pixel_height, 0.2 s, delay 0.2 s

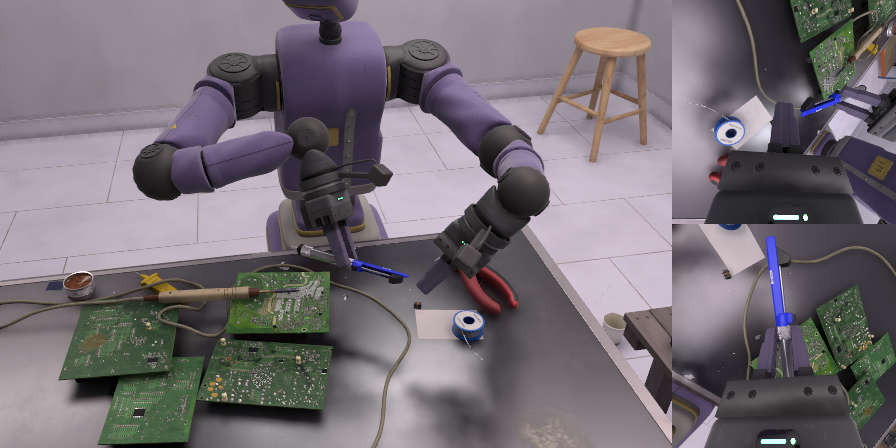R 5 576 775, 30 81 -51, -43 -36 -83, 16. L 115 571 705, -63 78 -4, -66 -51 55, 0. Camera 735, -1 56 83, 100 2 0

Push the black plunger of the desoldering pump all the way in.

R343255161499498501484 L425283162500499500500
